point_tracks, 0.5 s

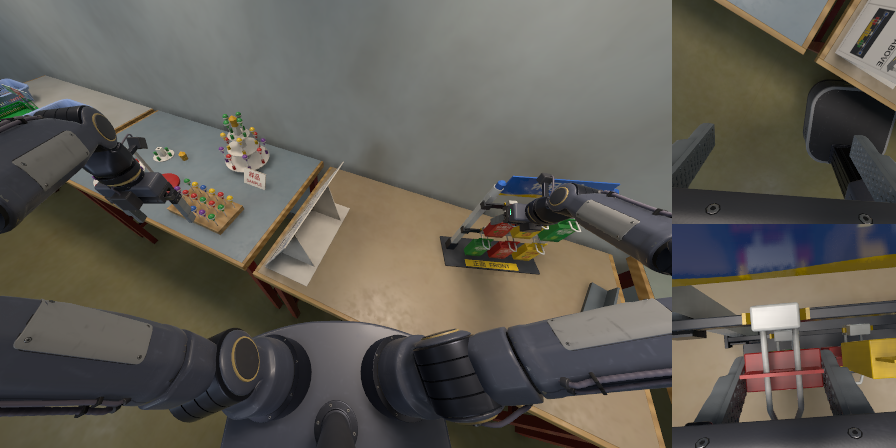R 531 -6 703, 5 19 98, 99 8 -7, 55. L -410 -18 538, 0 58 81, 100 0 0, 110. Base. Head 0 54. Camera 829, 0 -58 -81
0: (536.0, 211.9, 0.585)
1: (491.8, 220.1, 0.705)
2: (516.7, 222.1, 0.700)
10: (126.4, 178.6, 0.441)
11: (191.3, 215.7, 0.538)
12: (137.3, 215.7, 0.539)
base: (0.000, 0.000, 0.000)
head: (0.002, 0.950)

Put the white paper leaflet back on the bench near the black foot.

0: (536.5, 211.7, 0.583)
1: (489.3, 219.7, 0.704)
2: (520.0, 222.1, 0.698)
10: (126.6, 178.5, 0.441)
11: (191.4, 215.6, 0.538)
12: (137.3, 215.6, 0.539)
head: (0.003, 0.950)
